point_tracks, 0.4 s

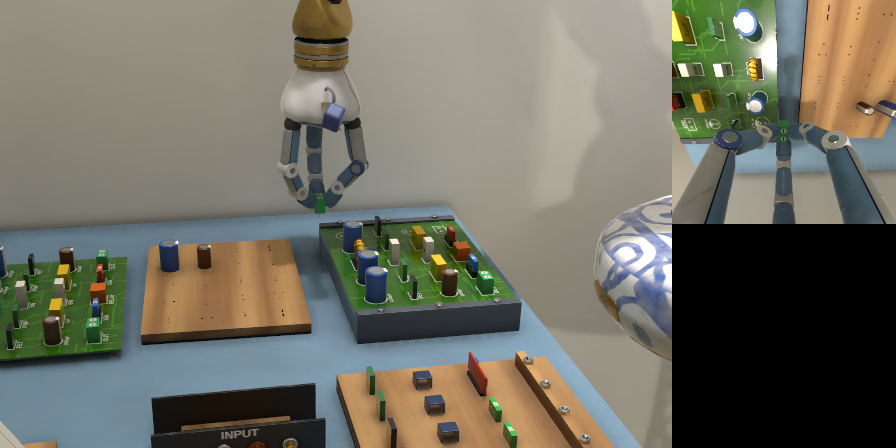R -20 -34 1049, -2 93 37, -94 -15 32, 8, tips 0 -13 145, 10 6 146, -10 5 145. Base. Camera 455, 1 -93 -38
0: (319.6, 90.8, 1.004)
1: (329.2, 194.9, 1.044)
2: (306.4, 191.5, 1.053)
3: (0.000, -0.013, 0.145)
4: (0.010, 0.006, 0.146)
5: (-0.010, 0.005, 0.145)
base: (0.000, 0.000, 0.000)

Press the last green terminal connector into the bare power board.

0: (406.6, 87.4, 1.037)
1: (413.4, 188.8, 1.075)
2: (392.9, 186.4, 1.083)
3: (0.000, 0.005, 0.135)
4: (-0.011, -0.009, 0.128)
5: (0.010, -0.006, 0.130)
